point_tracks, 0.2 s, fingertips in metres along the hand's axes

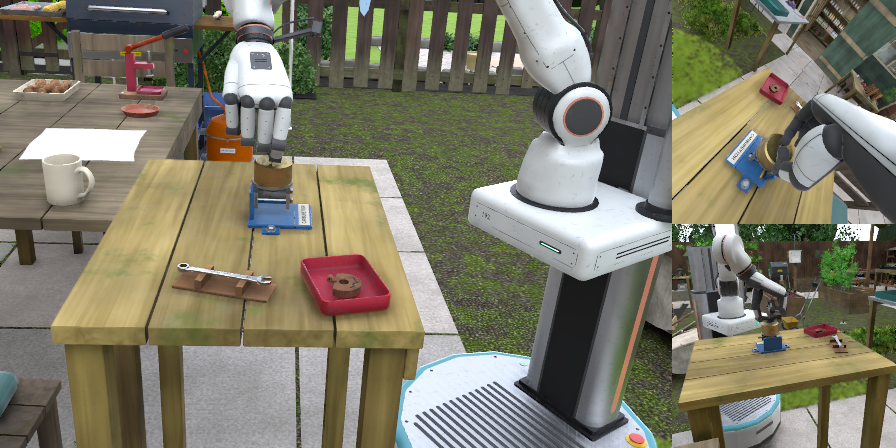R -111 -108 1147, -6 91 40, 20 41 -89, 0, tips 25 53 154, 26 78 156, 9 62 100, -14 57 89, -30 56 80. Base. Camera 477, 6 -91 -40
0: (271.4, 89.6, 1.098)
1: (269.2, 157.7, 1.156)
2: (270.6, 161.5, 1.138)
3 thumb: (0.025, 0.053, 0.154)
4 index: (0.026, 0.078, 0.156)
5 middle: (0.009, 0.062, 0.100)
6 ring: (-0.014, 0.057, 0.089)
7 little: (-0.030, 0.056, 0.080)
base: (0.000, 0.000, 0.000)

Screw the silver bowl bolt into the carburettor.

0: (271.6, 89.1, 1.100)
1: (271.6, 157.3, 1.157)
2: (268.8, 160.9, 1.139)
3 thumb: (0.025, 0.055, 0.154)
4 index: (0.027, 0.074, 0.155)
5 middle: (0.009, 0.062, 0.096)
6 ring: (-0.014, 0.058, 0.086)
7 little: (-0.030, 0.057, 0.077)
